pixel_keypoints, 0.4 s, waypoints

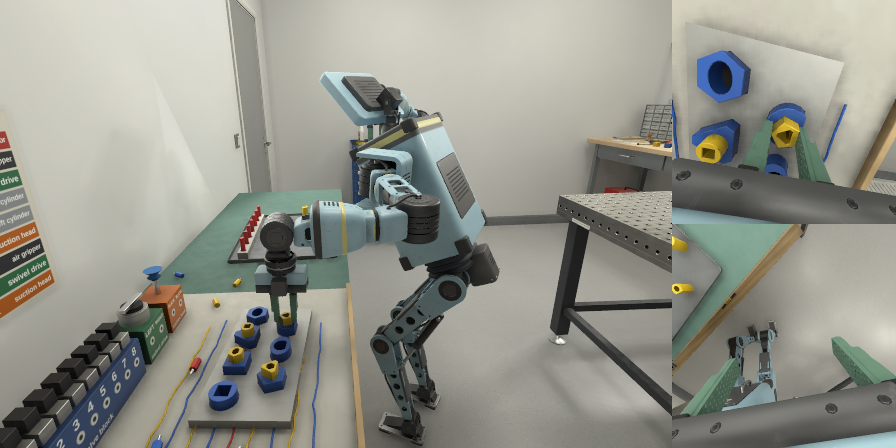R 185 -382 1669, 4 94 33, 49 -30 82, 110. L -117 213 840, 3 94 33, 100 -1 -5, 28. Base. Camera 528, -4 -94 -33

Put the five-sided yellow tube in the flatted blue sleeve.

R539334500 L445567501461636500437636501 B500500500
